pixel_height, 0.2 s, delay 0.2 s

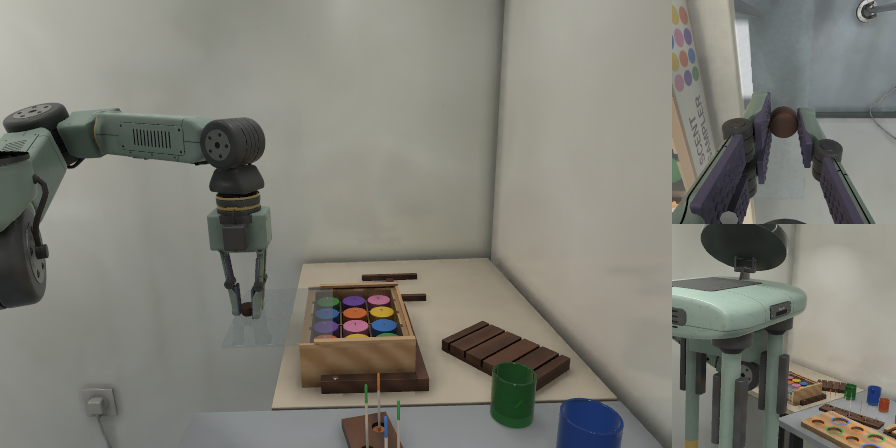R -149 301 663, -1 100 0, -100 -1 1, 20. Base. Camera 386, -1 26 97, 100 4 0

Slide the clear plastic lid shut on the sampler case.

R281300086500500499480 B500500500
